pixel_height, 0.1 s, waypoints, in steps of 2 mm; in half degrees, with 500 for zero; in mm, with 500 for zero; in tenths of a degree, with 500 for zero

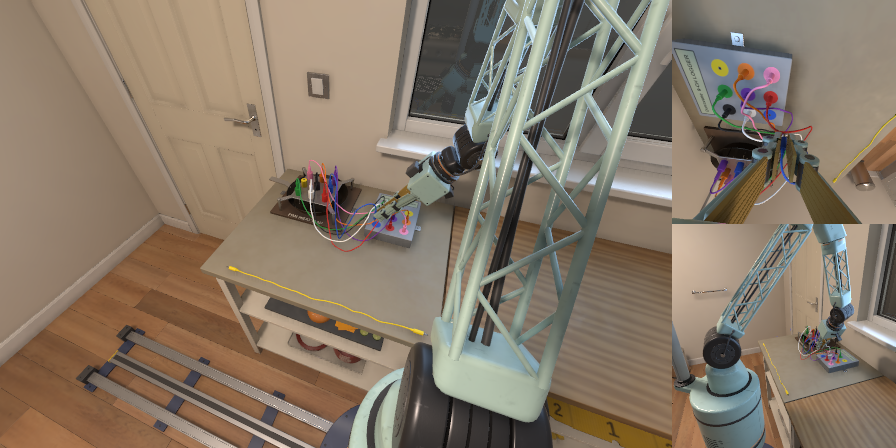R 152 620 674, -54 82 19, -35 -1 -94, 10. Base. Camera 1560, 0 71 71, 100 0 0

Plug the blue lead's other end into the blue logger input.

R380220448500500500490 B500500500
